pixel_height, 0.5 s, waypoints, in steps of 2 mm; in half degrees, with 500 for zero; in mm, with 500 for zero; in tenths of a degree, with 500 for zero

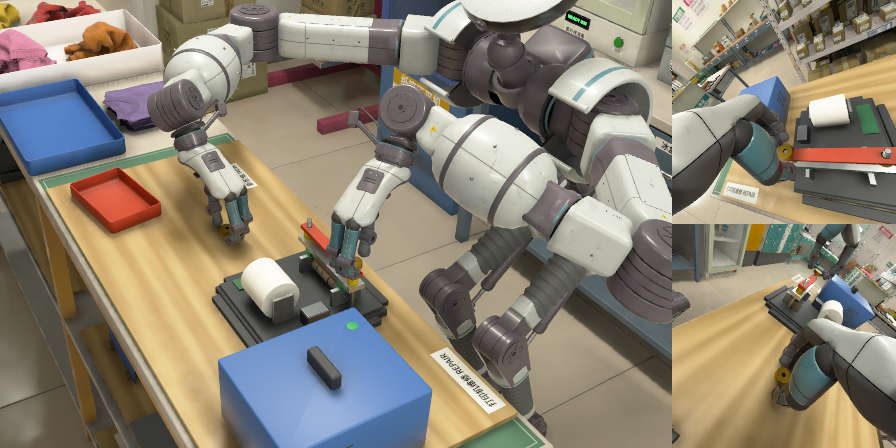R -184 933 1319, 1 100 1, 65 0 -76, 44, tips 22 26 153, 30 90 154, 6 90 154. L 59 822 1082, 0 100 -1, 51 1 86, 41, tips 21 -27 153, 30 -88 155, 6 -88 154. Base. Camera 1815, 2 57 82, 100 -3 0

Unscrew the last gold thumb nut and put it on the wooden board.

R226225441500500500501t500499500m500500500 L353256497500500500489t500495500i499506500m500505500 B500500500
